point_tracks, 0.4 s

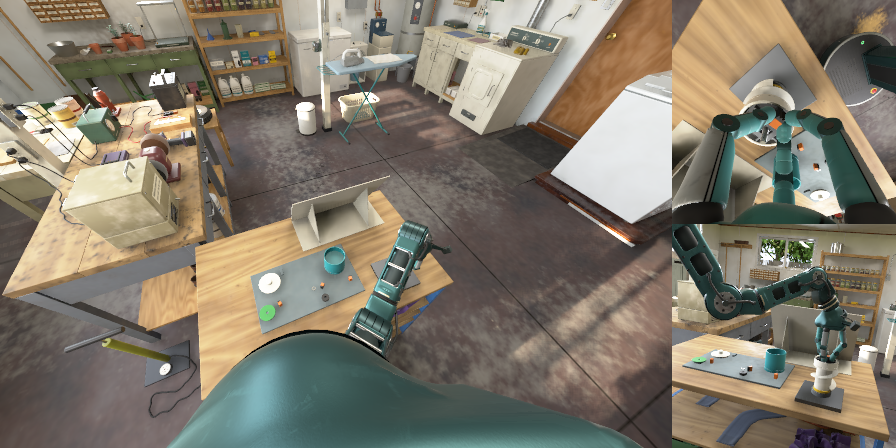R 253 134 794, 0 62 78, -72 54 -43, 8, tips 0 -21 154, 9 5 153, -5 3 151. Base. Camera 1713, 0 -63 -78
0: (415.9, 242.0, 0.700)
1: (408.8, 258.4, 0.800)
2: (404.1, 263.3, 0.788)
3: (0.000, -0.021, 0.154)
4: (0.009, 0.005, 0.153)
5: (-0.005, 0.003, 0.151)
base: (0.000, 0.000, 0.000)

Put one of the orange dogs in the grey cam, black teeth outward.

0: (415.7, 242.0, 0.704)
1: (407.8, 259.3, 0.802)
2: (404.5, 262.7, 0.793)
3: (0.000, -0.011, 0.150)
4: (0.008, 0.005, 0.152)
5: (-0.001, 0.000, 0.148)
